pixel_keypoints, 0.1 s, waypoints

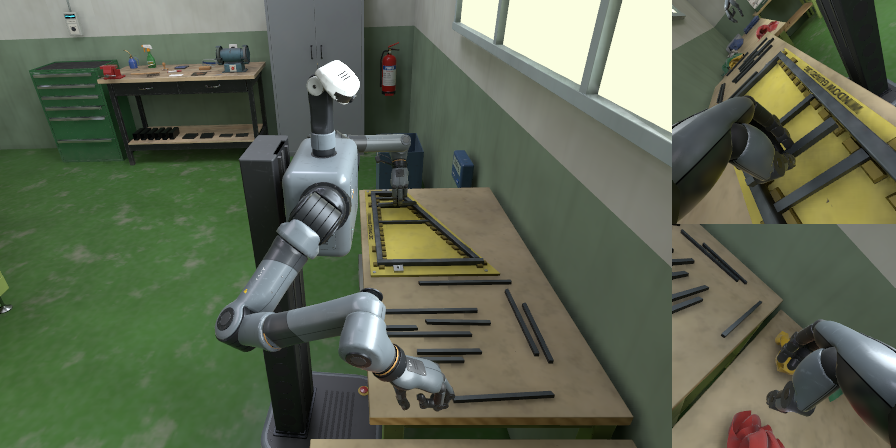R 163 342 852, 9 85 51, 99 -11 1, 41, tips 17 18 124, 26 76 125, 6 76 125, -13 41 66. L 251 -93 1818, 7 89 46, 4 -46 89, 5, tips 16 -35 123, 24 -57 124, 6 -57 124, -14 -43 56. Base. Camera 909, -4 -86 -51

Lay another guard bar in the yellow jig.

R584698500566766500600760500t500499500i500501500r500500500 L559427501559466498560469504t505466482i499517492m500517491r500500500 B500500500
